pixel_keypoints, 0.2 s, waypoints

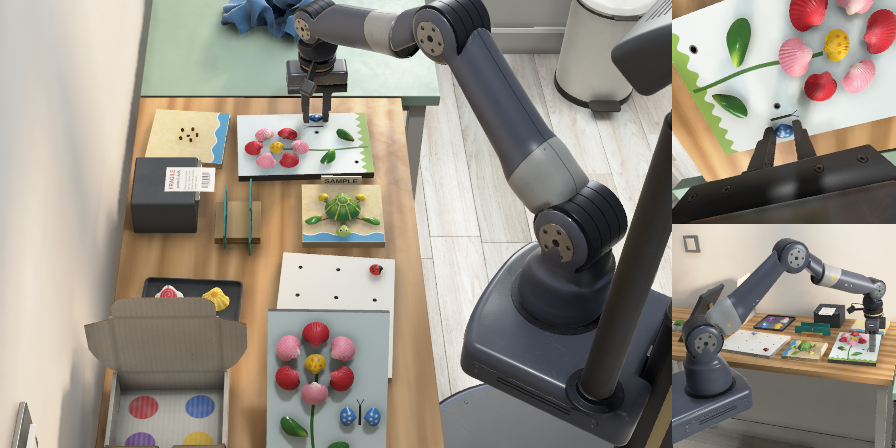R -39 -210 2153, -3 68 73, -99 5 -9, 26. Camera 2230, 4 -70 -72

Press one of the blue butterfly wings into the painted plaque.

R480275505488346505470348505
